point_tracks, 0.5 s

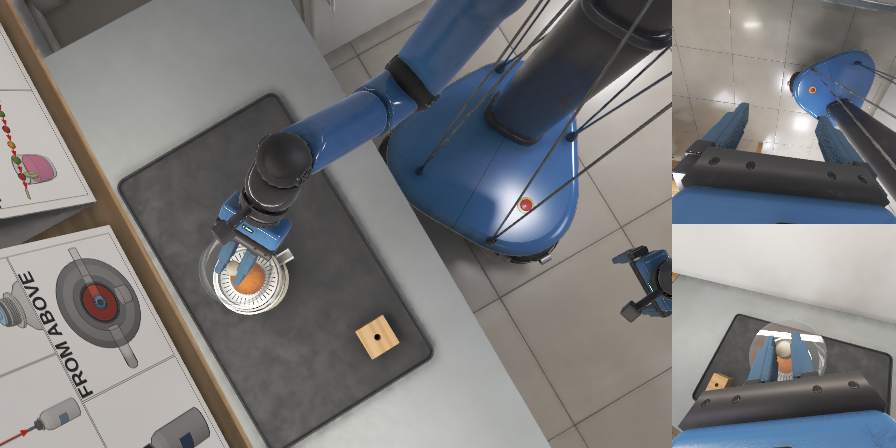R -159 69 1077, -40 70 60, -85 -53 4, 22. L 552 109 1297, -2 13 99, -46 -88 11, 94. Base. Camera 1354, 1 -10 -99
0: (257.4, 213.1, 1.006)
1: (242.8, 275.5, 1.076)
2: (219.7, 261.0, 1.078)
10: (666.2, 278.9, 1.178)
11: (619.3, 254.7, 1.303)
12: (650.3, 310.0, 1.291)
base: (0.000, 0.000, 0.000)

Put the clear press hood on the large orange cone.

0: (261.9, 221.8, 1.005)
1: (244.8, 282.1, 1.076)
2: (227.2, 271.4, 1.077)
10: (666.2, 278.6, 1.178)
11: (619.3, 254.5, 1.303)
12: (650.3, 309.8, 1.291)
